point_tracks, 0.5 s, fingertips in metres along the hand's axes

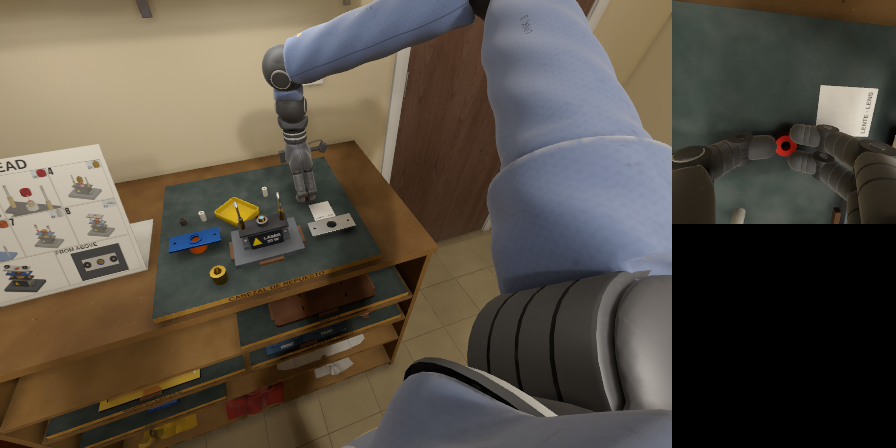R -99 -85 884, 4 77 64, 33 60 -73, 12, tips 0 -19 158, 15 15 161, -15 15 160. Base. Camera 588, 0 -71 -70
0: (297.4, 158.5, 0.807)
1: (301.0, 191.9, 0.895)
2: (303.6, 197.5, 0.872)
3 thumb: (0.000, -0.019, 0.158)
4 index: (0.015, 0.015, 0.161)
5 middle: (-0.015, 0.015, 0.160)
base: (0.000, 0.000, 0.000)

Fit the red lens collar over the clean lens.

0: (288.3, 135.4, 0.726)
1: (293.8, 175.7, 0.810)
2: (295.4, 179.2, 0.795)
3 thumb: (0.000, -0.017, 0.157)
4 index: (0.015, 0.011, 0.159)
5 middle: (-0.015, 0.013, 0.159)
